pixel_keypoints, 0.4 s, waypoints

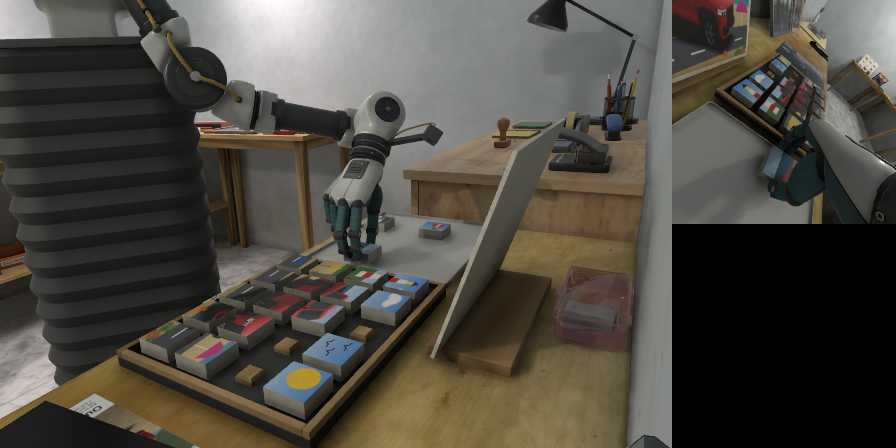R 42 35 759, 4 96 28, -52 26 -82, 44, tips 15 17 124, 24 76 125, 6 75 126, -10 40 66, -21 39 59. Base. Camera 292, -5 -95 -29

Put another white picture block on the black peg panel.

R515400453525508448512521467t504541486i498481495m499482493r500500495l501501496 B500500500
